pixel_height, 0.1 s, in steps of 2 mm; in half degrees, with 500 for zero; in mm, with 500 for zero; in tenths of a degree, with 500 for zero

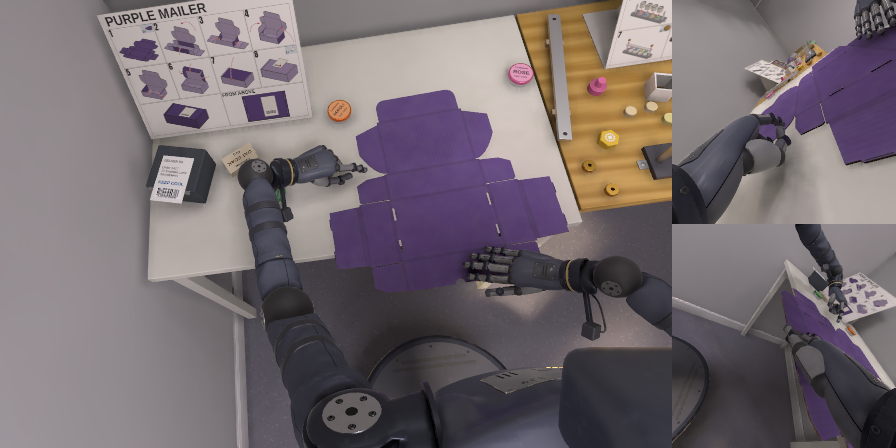R 298 969 200, -14 99 5, -95 -14 28, 28, tips 55 104 74, 26 140 101, 4 153 102, -18 145 98, -39 121 88. L -70 948 460, 38 91 16, -84 41 -34, 0, tips 33 -78 95, 29 -110 121, 5 -41 64, -10 -38 59, -22 -37 55. Base. Camera 1772, -8 94 34, 100 8 0

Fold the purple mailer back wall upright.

R506284394508500501501t501500500i500503496m500500501r500500501l500502497 L339178412t500499500i500501501m500500500r500500500l500500501 B500500500
